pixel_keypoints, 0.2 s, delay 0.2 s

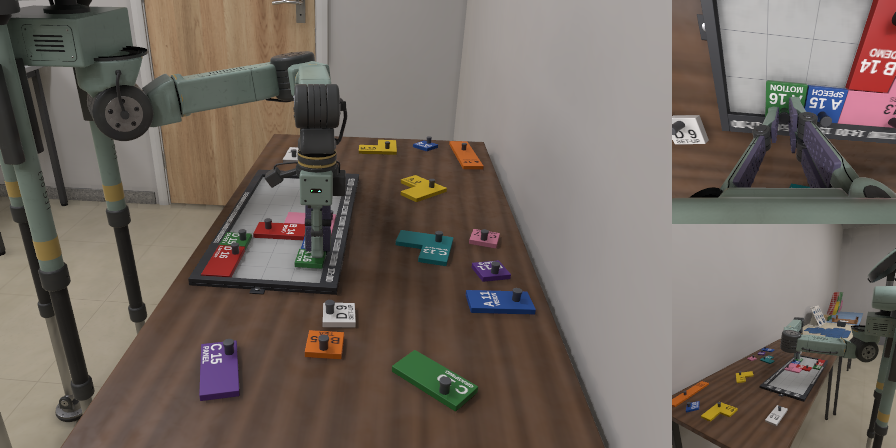R -32 37 997, -1 90 44, 2 -44 90, 12. Base. Camera 517, 1 -90 -44

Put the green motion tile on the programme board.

R481437501481535507482527496 B500500500
